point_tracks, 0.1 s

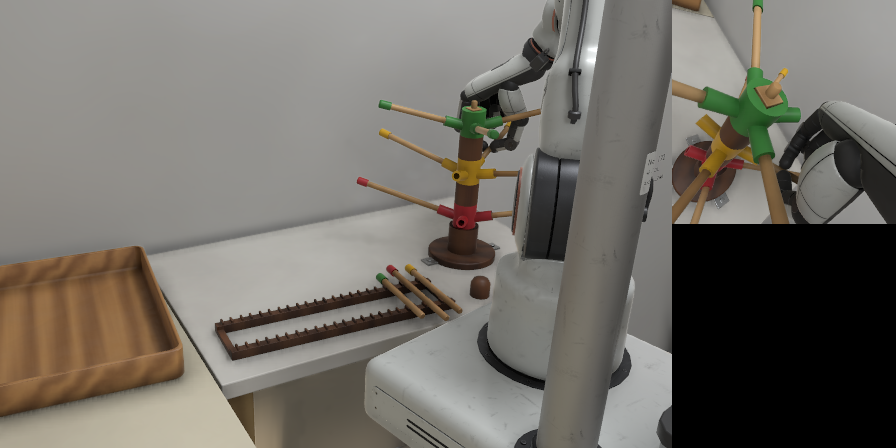R 291 -138 1398, 6 90 44, -83 -20 52, 0, tips 23 53 155, 26 78 157, 10 64 89, -14 61 80, -31 59 72. Base. Camera 617, 2 -92 -40
0: (489.9, 88.8, 1.346)
1: (493.0, 151.3, 1.393)
2: (483.2, 149.7, 1.404)
3: (0.023, 0.053, 0.155)
4: (0.026, 0.078, 0.157)
5: (0.010, 0.064, 0.089)
6: (-0.014, 0.061, 0.080)
7: (-0.031, 0.059, 0.072)
base: (0.000, 0.000, 0.000)

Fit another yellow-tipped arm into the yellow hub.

0: (489.4, 89.8, 1.345)
1: (492.5, 152.3, 1.392)
2: (482.6, 150.8, 1.403)
3: (0.025, 0.058, 0.153)
4: (0.027, 0.073, 0.155)
5: (0.009, 0.064, 0.090)
6: (-0.014, 0.061, 0.079)
7: (-0.030, 0.060, 0.072)
